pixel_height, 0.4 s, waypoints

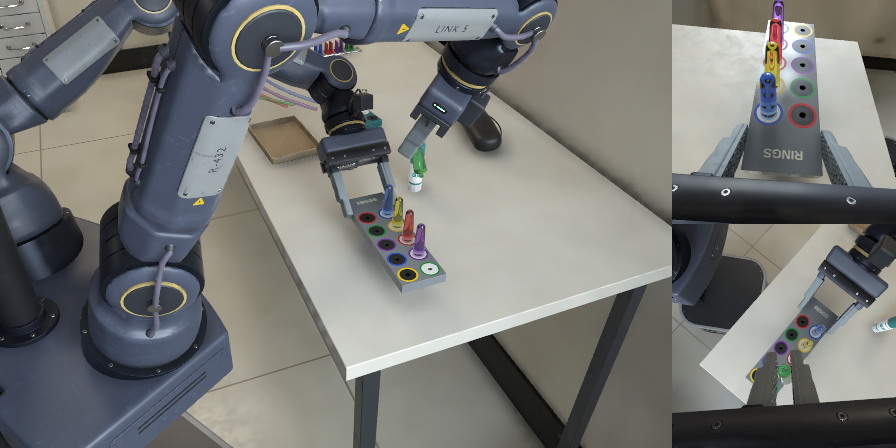R 100 408 701, -38 89 25, 42 -8 91, 12. L 57 590 816, 28 63 -72, -93 0 -36, 70. Base. Camera 651, 0 61 79, 100 0 0

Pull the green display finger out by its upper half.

R363118243499483480488 L368219030499500500490 B500500500
